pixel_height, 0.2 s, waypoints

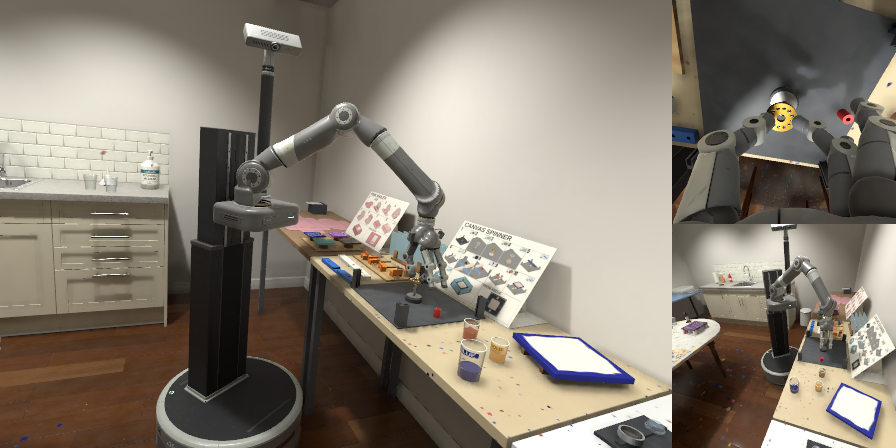R 329 409 1259, -1 100 0, 54 0 -84, 23, tips 0 -24 176, 30 95 176, 0 21 178, -30 95 176. Base. Camera 516, 2 20 98, 99 -10 0

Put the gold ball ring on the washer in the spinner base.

R417275103499500500485t500507498i500500500m500488496r500500500 B500500500
